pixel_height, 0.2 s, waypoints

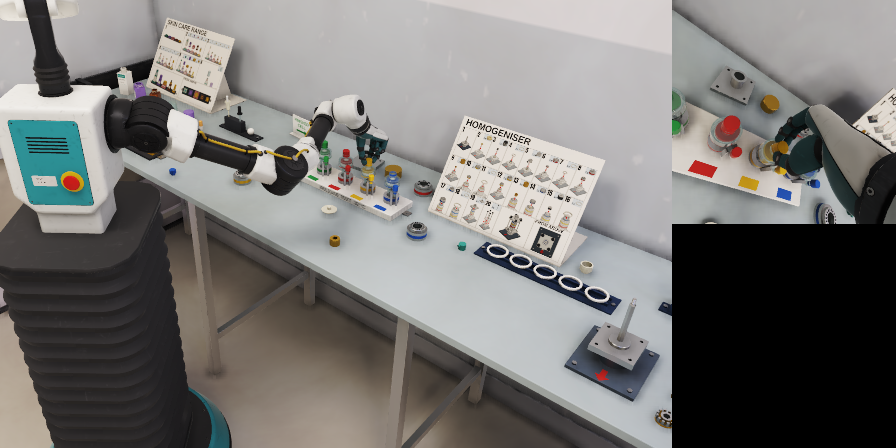R 115 887 1711, 0 100 0, 72 0 69, 14, tips 15 32 124, 23 59 125, 6 61 125, -10 43 56, -22 42 51. Base. Camera 1017, 1 55 84, 100 -2 0

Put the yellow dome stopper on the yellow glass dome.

R367158130500500500502t500498500i500502500m500502500r500499500l500500500 B500500500
